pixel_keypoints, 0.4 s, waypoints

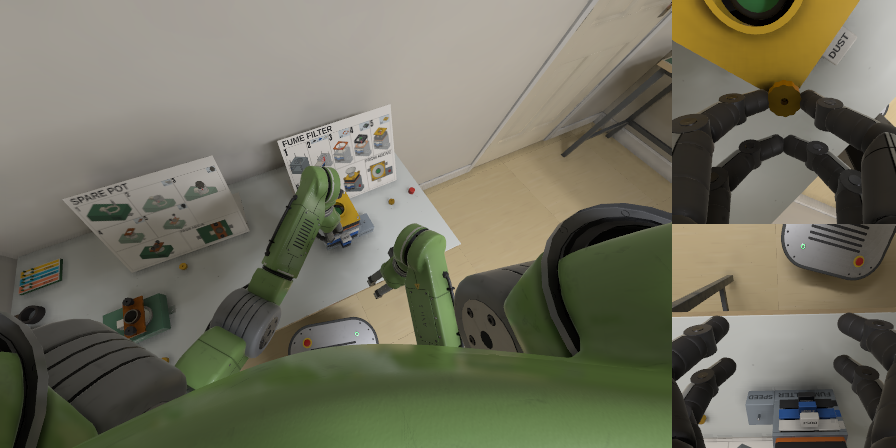R 154 157 687, 0 44 90, -91 37 -19, 79, tips 18 -48 147, 18 47 146, -18 48 147, -18 -48 147. L -37 27 774, 0 45 89, 81 52 -26, 19, tips 19 17 147, 18 -17 147, -18 -6 143, -18 6 143. Base. Camera 863, 0 -45 -89

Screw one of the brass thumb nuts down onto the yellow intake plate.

R565565500571571501538596499t500500500i500500500m500500500r500500500 L490484499499512506483512492t500503500i500498500m500497500r500503500 B500500500
